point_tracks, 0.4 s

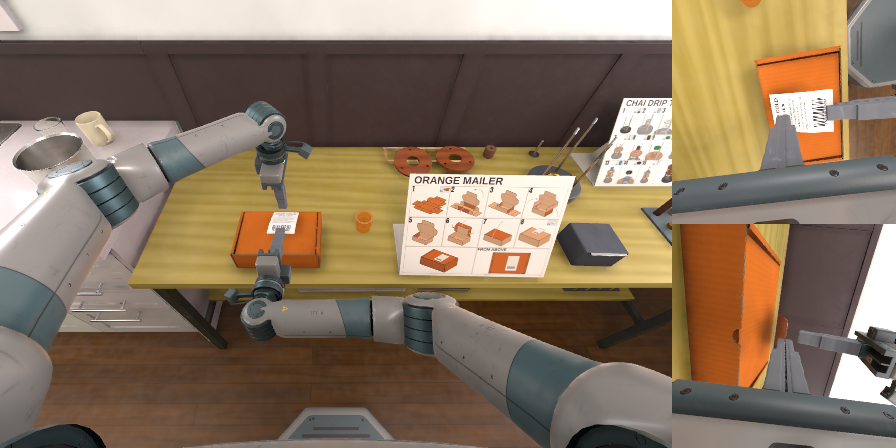R -153 26 811, 1 -67 74, 0 -74 -67, 0. L -151 -58 841, 0 62 78, -1 78 -62, 0. Base. Head 0 52. Camera 1585, 0 -61 -79
0: (271.9, 266.6, 0.722)
1: (279.7, 235.1, 0.818)
2: (278.8, 229.8, 0.804)
10: (275.0, 170.5, 0.747)
11: (281.2, 205.2, 0.835)
12: (282.1, 200.0, 0.847)
base: (0.000, 0.000, 0.000)
head: (0.000, 0.906)

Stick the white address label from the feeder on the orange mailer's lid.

0: (273.7, 277.6, 0.740)
1: (281.2, 245.5, 0.836)
2: (280.3, 240.5, 0.823)
10: (279.2, 191.8, 0.798)
11: (284.7, 222.3, 0.886)
12: (285.5, 217.1, 0.899)
